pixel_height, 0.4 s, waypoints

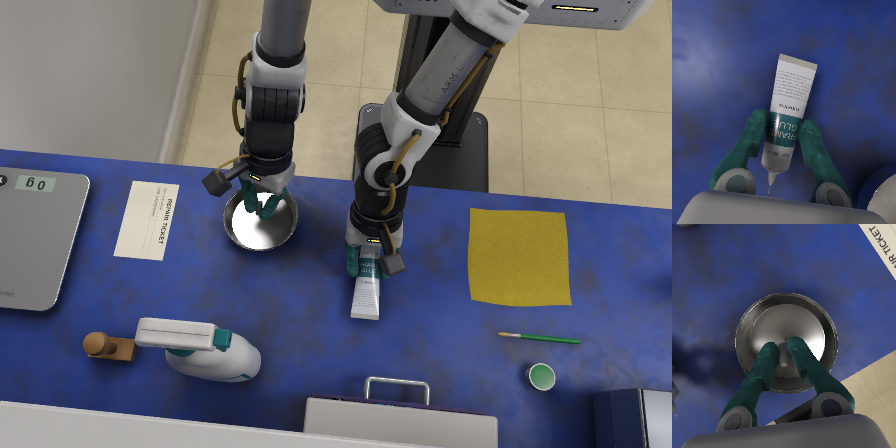R -110 696 287, -19 91 -37, -88 1 47, 8. L 50 714 201, -4 89 -44, -100 0 9, 30. Camera 750, 0 94 35, 100 0 0

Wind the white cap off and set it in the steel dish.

R263211027500499500501 L368268022500500500494
